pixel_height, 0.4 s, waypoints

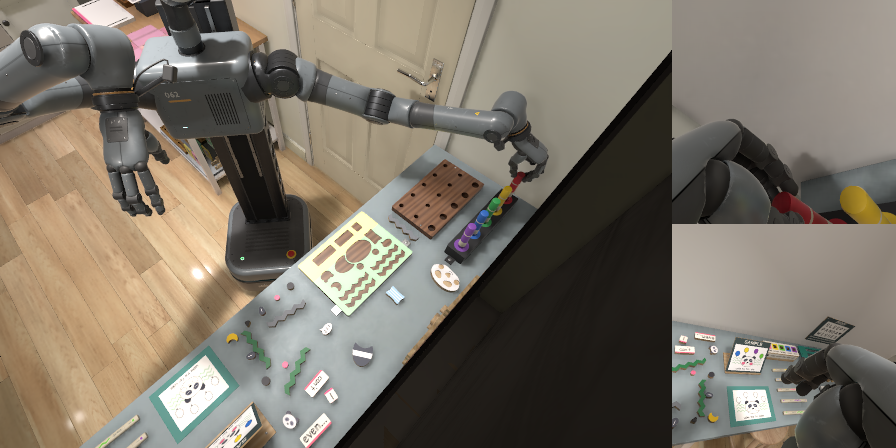R -345 505 409, 0 100 0, 8 0 -100, 96, tips 17 -13 122, 29 106 123, 6 107 125, -18 107 121. L 514 805 656, 2 100 -2, -93 3 37, 13, tips 17 -31 123, 25 -61 124, 6 -61 124, -14 -43 56. Base. Camera 967, -2 85 53, 100 3 0

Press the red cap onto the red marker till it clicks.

R158182461t500500500 L519176155500500500487t503473489i499513495m500514494r500500501 B500500500
